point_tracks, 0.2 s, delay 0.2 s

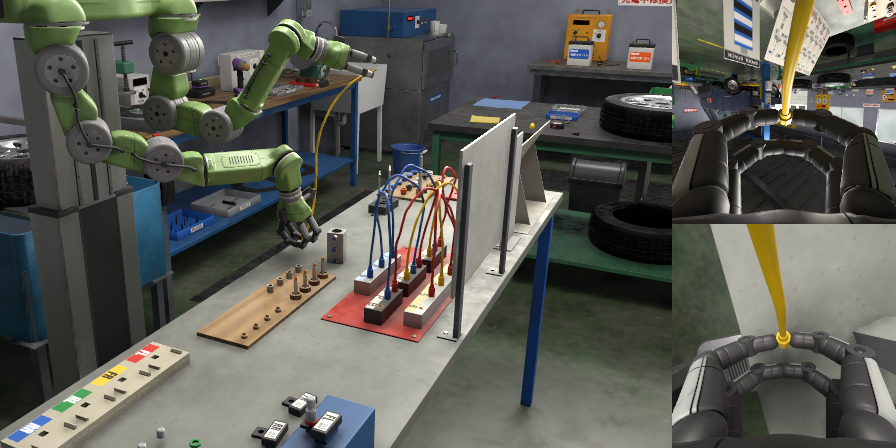R -96 56 1933, 15 85 51, 79 21 -57, 9, tips 17 -12 130, 18 13 131, -18 4 129, -18 -6 129. L 99 -417 1875, 88 20 42, -35 -32 88, 9, tips 19 13 130, 18 -12 130, -18 -5 129, -18 6 129. Base. Camera 720, 1 -94 -34
0: (292.2, 205.9, 1.871)
1: (296.0, 242.2, 1.941)
2: (304.1, 244.5, 1.924)
3: (0.017, -0.012, 0.130)
4: (0.018, 0.013, 0.131)
5: (-0.018, 0.004, 0.129)
6: (-0.018, -0.006, 0.129)
10: (332.3, 53.4, 1.824)
11: (369.9, 66.3, 1.888)
12: (374.3, 67.6, 1.862)
13: (0.019, 0.013, 0.130)
14: (0.018, -0.012, 0.130)
15: (-0.018, -0.005, 0.129)
16: (-0.018, 0.006, 0.129)
base: (0.000, 0.000, 0.000)

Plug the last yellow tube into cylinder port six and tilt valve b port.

0: (290.5, 197.7, 1.855)
1: (295.6, 235.0, 1.922)
2: (301.1, 236.7, 1.910)
3: (0.018, 0.007, 0.117)
4: (0.018, -0.017, 0.108)
5: (-0.018, -0.022, 0.107)
6: (-0.018, 0.020, 0.107)
10: (346.8, 59.6, 1.783)
11: (376.2, 79.6, 1.866)
12: (380.9, 80.4, 1.851)
13: (0.018, 0.002, 0.123)
14: (0.017, 0.006, 0.118)
15: (-0.018, 0.010, 0.118)
16: (-0.018, -0.009, 0.119)
